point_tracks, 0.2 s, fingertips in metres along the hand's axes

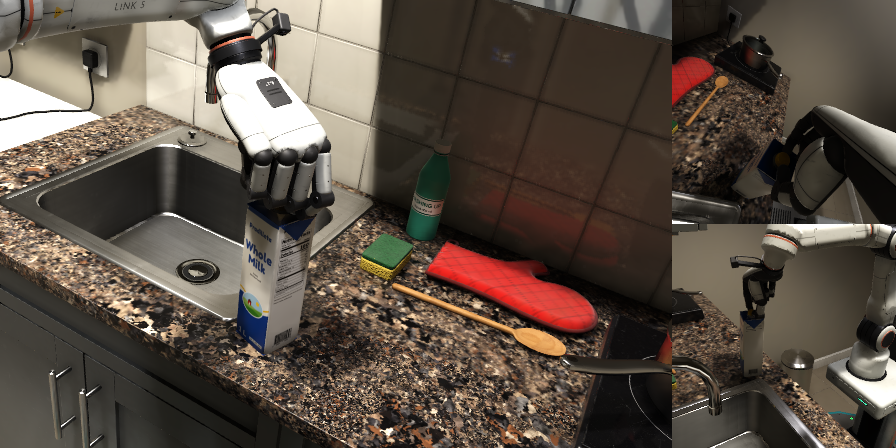R -74 -17 848, -14 83 53, 74 45 -50, 9, tips 22 44 152, 26 86 154, 9 62 94, -14 58 85, -30 58 77. Camera 1560, 15 -85 -51
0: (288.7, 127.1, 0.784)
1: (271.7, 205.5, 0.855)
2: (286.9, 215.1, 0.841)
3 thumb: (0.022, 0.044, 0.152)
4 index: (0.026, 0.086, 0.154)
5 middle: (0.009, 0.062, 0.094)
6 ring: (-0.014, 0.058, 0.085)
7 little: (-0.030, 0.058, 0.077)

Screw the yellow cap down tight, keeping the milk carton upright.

0: (287.8, 136.3, 0.793)
1: (273.8, 215.0, 0.861)
2: (281.9, 222.4, 0.849)
3 thumb: (0.026, 0.058, 0.149)
4 index: (0.027, 0.075, 0.150)
5 middle: (0.009, 0.063, 0.094)
6 ring: (-0.015, 0.060, 0.083)
